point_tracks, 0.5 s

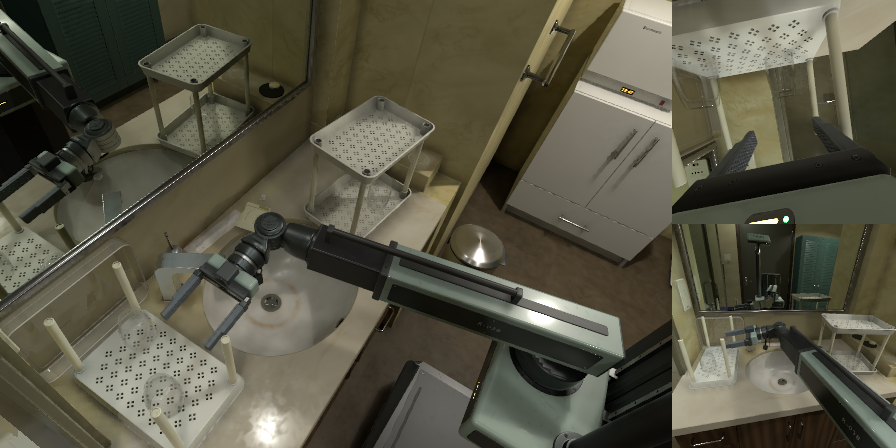R -278 196 807, -53 70 -47, 84 49 -21, 94. Camera 1791, 12 -65 -75
0: (229.3, 278.1, 0.864)
1: (165.2, 310.3, 0.819)
2: (211.8, 343.3, 0.795)

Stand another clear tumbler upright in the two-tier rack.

0: (220.5, 286.4, 0.847)
1: (156.1, 322.6, 0.802)
2: (204.6, 353.6, 0.775)
